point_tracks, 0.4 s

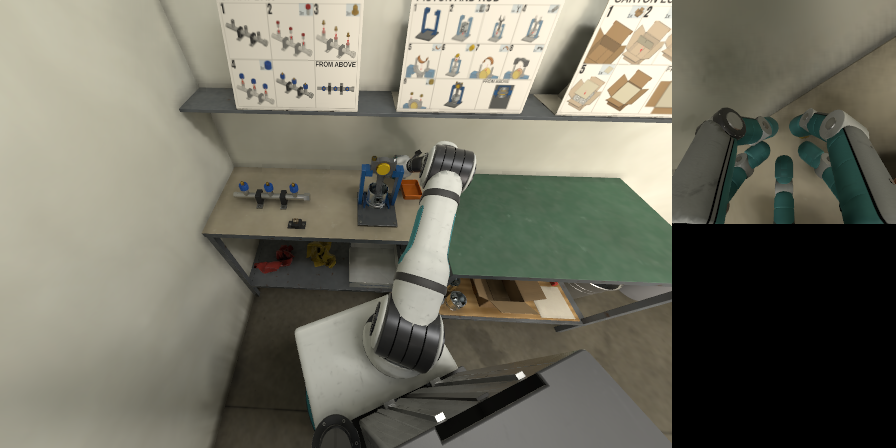R 258 -269 1101, -45 -12 89, -18 98 4, 29, tips 0 -22 146, 21 -7 147, 13 18 146, -13 18 147, -21 -7 147. Base. Camera 772, 0 -60 -80
0: (405.3, 165.6, 0.995)
1: (388.5, 163.4, 1.100)
2: (386.6, 173.2, 1.102)
3: (0.000, -0.022, 0.146)
4: (0.021, -0.007, 0.147)
5: (0.013, 0.018, 0.146)
6: (-0.013, 0.018, 0.147)
7: (-0.021, -0.007, 0.147)
base: (0.000, 0.000, 0.000)

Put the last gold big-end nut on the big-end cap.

0: (404.8, 165.9, 0.995)
1: (388.1, 163.6, 1.100)
2: (386.2, 173.4, 1.102)
5: (0.013, 0.017, 0.147)
6: (-0.012, 0.017, 0.147)
7: (-0.020, -0.006, 0.147)
